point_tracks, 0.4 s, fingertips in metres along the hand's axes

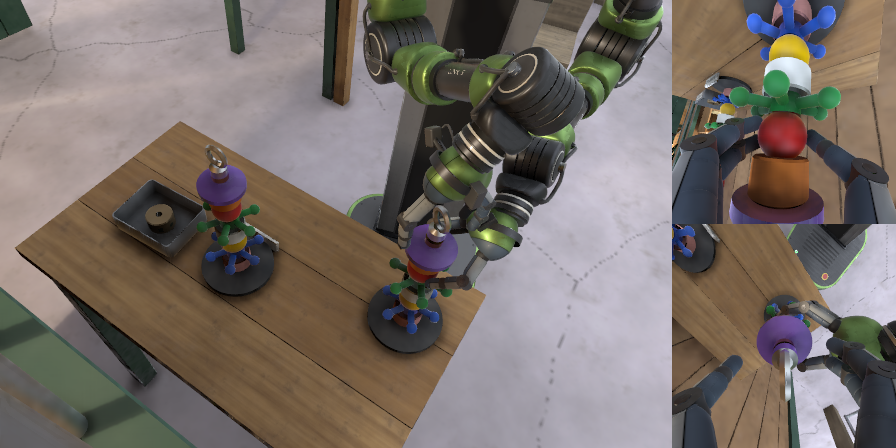R 147 6 713, -5 58 81, 91 -30 28, 92, tips 0 -55 146, 12 54 147, -12 54 147. L 145 68 800, -81 50 29, 29 79 -55, 43, tips 0 30 145, 12 -31 146, -12 -30 146. Base. Camera 880, 5 -58 -81
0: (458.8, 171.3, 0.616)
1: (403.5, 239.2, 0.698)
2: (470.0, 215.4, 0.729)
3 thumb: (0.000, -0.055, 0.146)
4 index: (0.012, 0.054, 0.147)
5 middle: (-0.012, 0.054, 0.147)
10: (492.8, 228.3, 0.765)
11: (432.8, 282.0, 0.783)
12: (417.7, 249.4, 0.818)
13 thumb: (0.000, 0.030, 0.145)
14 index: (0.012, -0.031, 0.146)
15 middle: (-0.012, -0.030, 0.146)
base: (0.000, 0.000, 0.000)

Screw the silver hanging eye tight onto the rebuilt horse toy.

0: (457.4, 166.6, 0.618)
1: (401.8, 238.5, 0.696)
2: (468.9, 207.9, 0.734)
3 thumb: (0.000, -0.059, 0.145)
4 index: (0.012, 0.058, 0.146)
5 middle: (-0.012, 0.058, 0.146)
10: (492.3, 228.8, 0.767)
11: (430.8, 278.5, 0.789)
12: (419.3, 253.6, 0.816)
13 thumb: (0.000, 0.008, 0.138)
14 index: (0.012, -0.010, 0.140)
15 middle: (-0.012, -0.012, 0.142)
